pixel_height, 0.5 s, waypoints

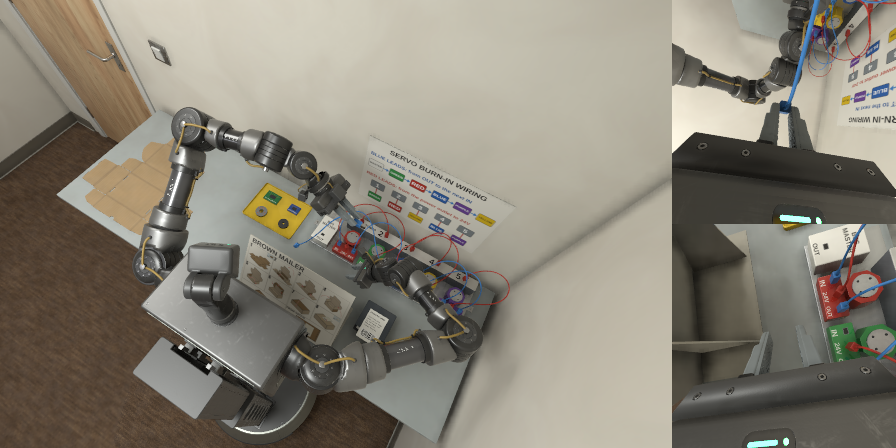R 140 1252 482, -50 82 29, 51 0 86, 34. L 106 872 492, 70 57 -42, 52 0 86, 14. Base. Camera 1404, 6 88 48, 100 -6 0

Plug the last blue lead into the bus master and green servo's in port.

R347273129500500499500 L354215550500500500486 B500500500
